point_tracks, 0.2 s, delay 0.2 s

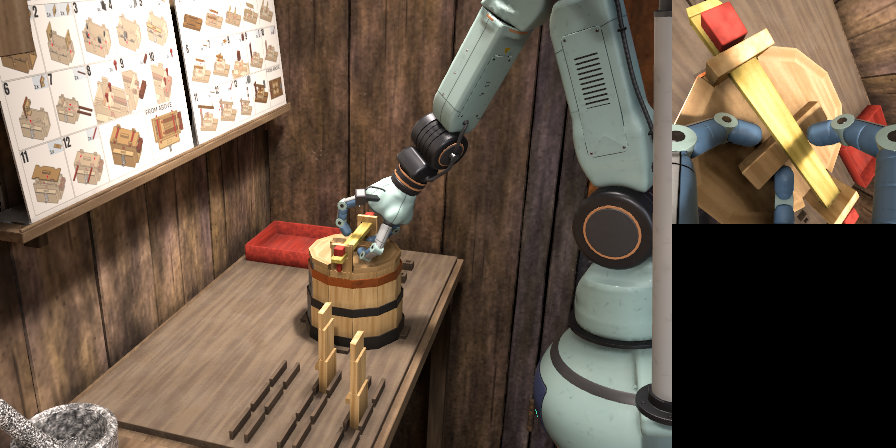R 40 39 1288, -53 71 46, -11 -59 80, 43, tips 0 -29 132, 26 15 133, -25 15 132. Base. Camera 675, 0 -94 -35
0: (393.6, 196.5, 1.233)
1: (358.8, 254.7, 1.263)
2: (354.3, 233.7, 1.313)
3: (0.000, -0.029, 0.132)
4: (0.026, 0.015, 0.133)
5: (-0.025, 0.015, 0.132)
base: (0.000, 0.000, 0.000)

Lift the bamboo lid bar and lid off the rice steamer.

0: (384.3, 195.3, 1.237)
1: (347.8, 251.8, 1.268)
2: (344.0, 230.1, 1.317)
3: (0.000, -0.031, 0.133)
4: (0.023, 0.014, 0.131)
5: (-0.024, 0.013, 0.132)
